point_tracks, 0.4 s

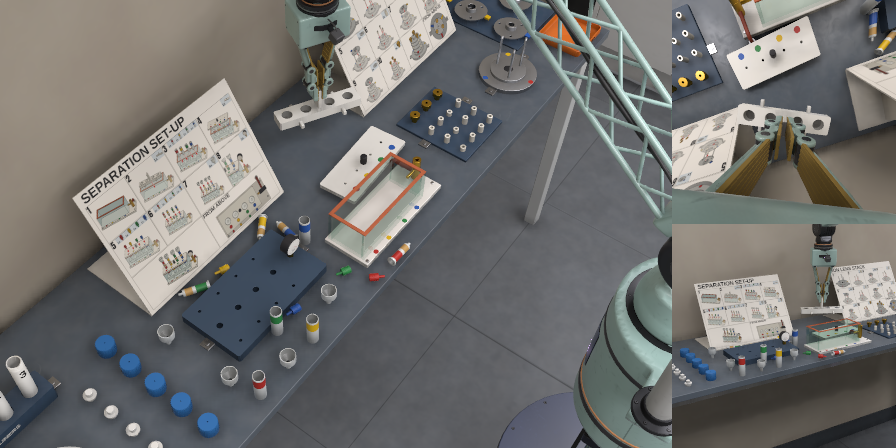R -42 -311 1971, -1 62 79, -90 33 -28, 7. Camera 1492, 1 -62 -78
0: (316.6, 46.7, 1.876)
1: (322.0, 85.8, 1.974)
2: (311.5, 89.1, 1.967)

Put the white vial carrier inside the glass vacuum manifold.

0: (324.1, 39.9, 1.820)
1: (328.1, 81.0, 1.917)
2: (320.2, 83.9, 1.910)
